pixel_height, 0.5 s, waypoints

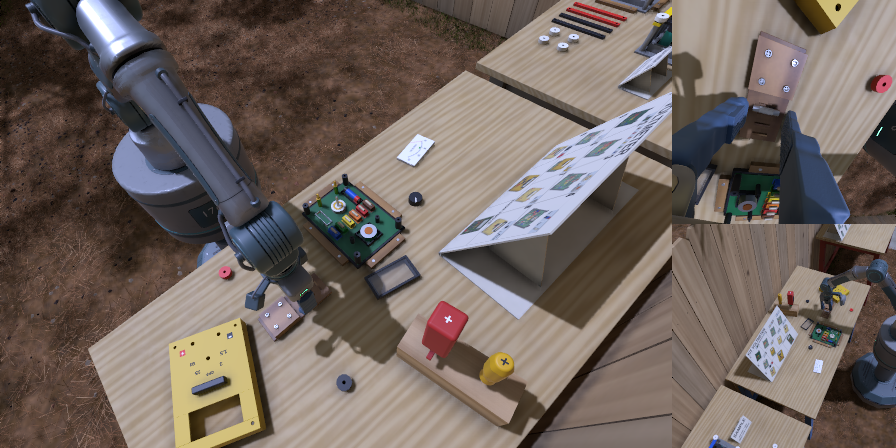R -175 647 281, -12 98 13, -65 -18 74, 45. Base. Camera 697, -11 84 54, 99 13 0

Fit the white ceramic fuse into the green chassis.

R294289021500501500500 B500500500
